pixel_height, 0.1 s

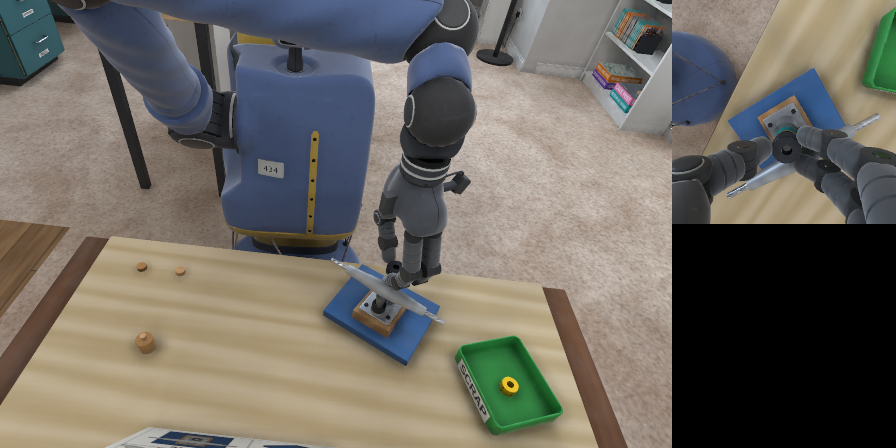R 135 489 430, 0 100 1, 37 1 -93, 22, tips 0 -23 176, 15 22 178, -15 21 178. Camera 625, 6 69 72, 100 -8 0

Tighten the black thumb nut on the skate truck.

R397256149500500499504t500497499i500504500m500504500
